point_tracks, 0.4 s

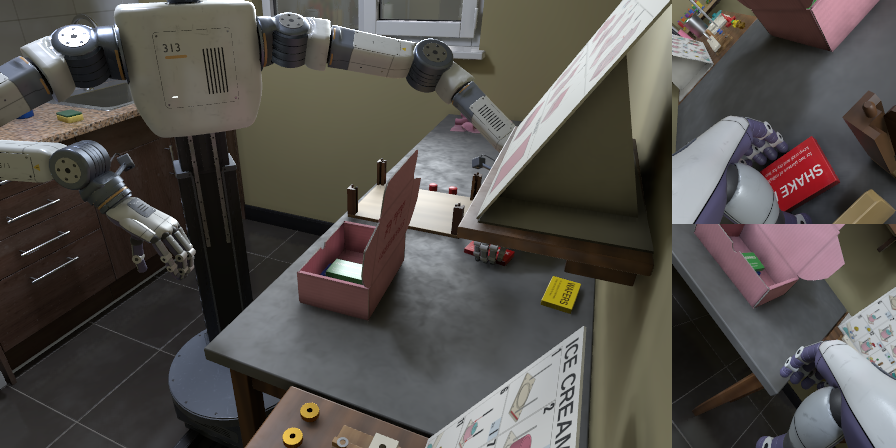R -313 77 874, 1 91 41, 99 4 -12, 68, tips 15 5 125, 21 88 125, 4 88 125, -13 89 122, -28 90 109. L 357 58 1122, 2 88 47, 63 -38 68, 70, tips 15 -4 124, 21 -89 125, 3 -89 125, -13 -90 122, -27 -88 109. Base. Camera 602, -2 -88 -47
0: (151.7, 204.2, 0.825)
1: (140.1, 264.3, 0.879)
2: (186.1, 266.6, 0.869)
3: (0.015, 0.005, 0.125)
4: (0.021, 0.088, 0.125)
5: (0.004, 0.088, 0.125)
6: (-0.013, 0.089, 0.122)
7: (-0.028, 0.090, 0.109)
10: (494.6, 201.5, 1.066)
11: (495.6, 240.2, 1.153)
12: (479.7, 256.0, 1.092)
13: (0.015, -0.004, 0.124)
14: (0.021, -0.089, 0.125)
15: (0.003, -0.089, 0.125)
16: (-0.013, -0.090, 0.122)
17: (-0.027, -0.088, 0.109)
base: (0.000, 0.000, 0.000)

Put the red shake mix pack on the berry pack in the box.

0: (151.9, 204.4, 0.825)
1: (140.2, 264.4, 0.879)
2: (186.3, 266.8, 0.869)
5: (0.004, 0.089, 0.125)
6: (-0.013, 0.089, 0.121)
10: (494.5, 201.9, 1.067)
11: (494.6, 241.4, 1.149)
12: (480.8, 255.2, 1.097)
13: (0.015, -0.010, 0.124)
14: (0.021, -0.082, 0.125)
15: (0.004, -0.084, 0.126)
16: (-0.013, -0.084, 0.122)
17: (-0.028, -0.086, 0.109)
